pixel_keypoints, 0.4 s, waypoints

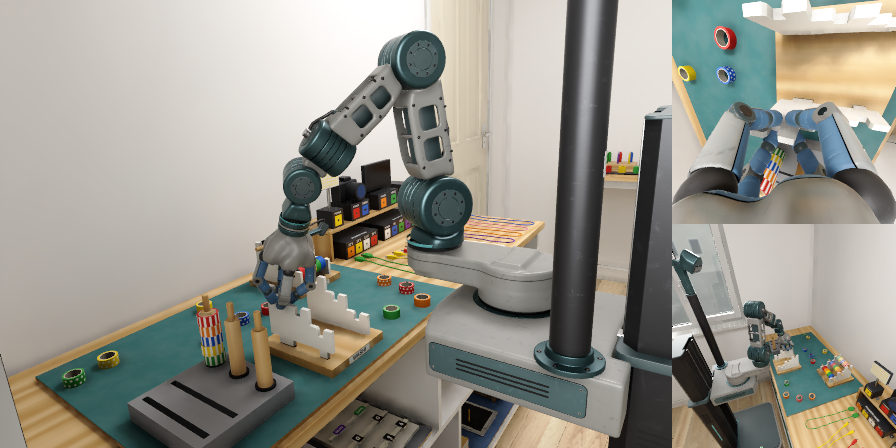R -112 151 952, -19 88 43, 12 46 -88, 13, tips 0 -16 155, 16 0 155, 0 16 156, -15 0 156. Base. Camera 1294, -7 -96 -26

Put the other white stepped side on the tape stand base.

R453540502445610496445619508t500512494i481498489m501482490r520498488 B500500500
